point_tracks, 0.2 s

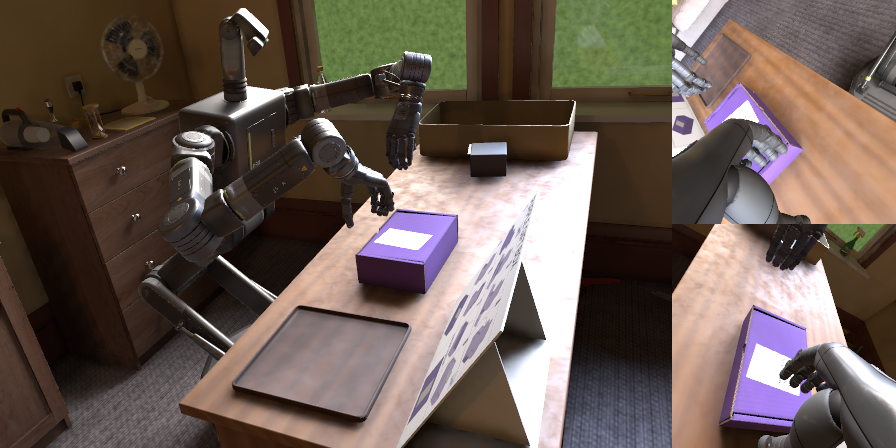R 58 -19 1163, 8 89 45, 73 -36 58, 64, tips 15 8 124, 21 87 125, 4 86 125, -13 86 122, -27 90 109. L 179 -179 1416, 27 76 59, 57 -62 54, 70, tips 15 -4 124, 21 -90 125, 4 -90 125, -13 -90 122, -27 -91 109. Base. Camera 1446, -12 -89 -43
0: (358.7, 161.3, 1.108)
1: (348.3, 221.0, 1.138)
2: (375.6, 207.1, 1.187)
3: (0.015, 0.008, 0.124)
4: (0.021, 0.087, 0.125)
5: (0.004, 0.086, 0.125)
6: (-0.013, 0.086, 0.122)
7: (-0.027, 0.090, 0.109)
10: (393.9, 114.1, 1.345)
11: (412.1, 145.0, 1.440)
12: (394.8, 164.3, 1.392)
13: (0.015, -0.004, 0.124)
14: (0.021, -0.090, 0.125)
15: (0.004, -0.090, 0.125)
16: (-0.013, -0.090, 0.122)
17: (-0.027, -0.091, 0.109)
base: (0.000, 0.000, 0.000)

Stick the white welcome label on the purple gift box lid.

0: (343.4, 161.4, 1.057)
1: (328.6, 223.0, 1.093)
2: (365.2, 208.6, 1.136)
3: (0.015, 0.003, 0.124)
4: (0.021, 0.091, 0.125)
5: (0.004, 0.091, 0.125)
6: (-0.013, 0.092, 0.122)
7: (-0.027, 0.093, 0.108)
10: (394.1, 114.2, 1.345)
11: (412.3, 144.9, 1.441)
12: (394.7, 164.6, 1.391)
13: (0.015, -0.003, 0.124)
15: (0.004, -0.091, 0.125)
16: (-0.013, -0.091, 0.122)
17: (-0.027, -0.093, 0.108)
